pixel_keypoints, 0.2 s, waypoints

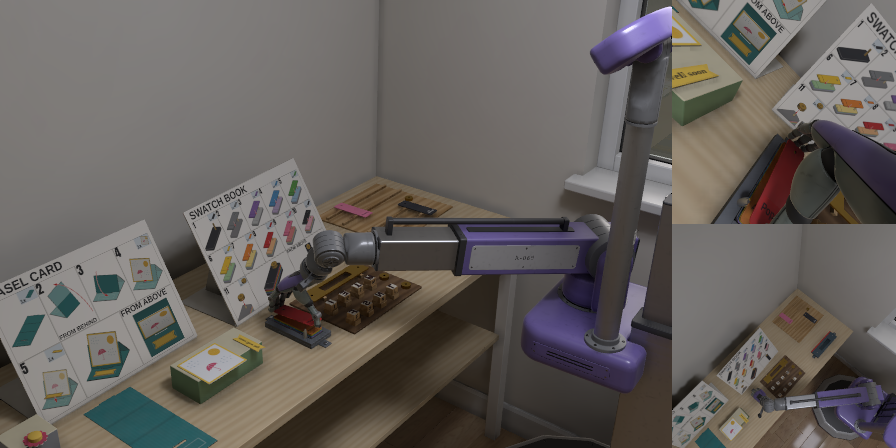R -97 218 2006, 9 89 45, -81 -20 55, 93, tips 16 -19 117, 22 113 113, 4 111 121, -12 111 117, -28 102 98. Base. Camera 1135, 0 -90 -45

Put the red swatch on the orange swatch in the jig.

R452572501t497502500i499499500m500492502r500497501l500500500 B500500500
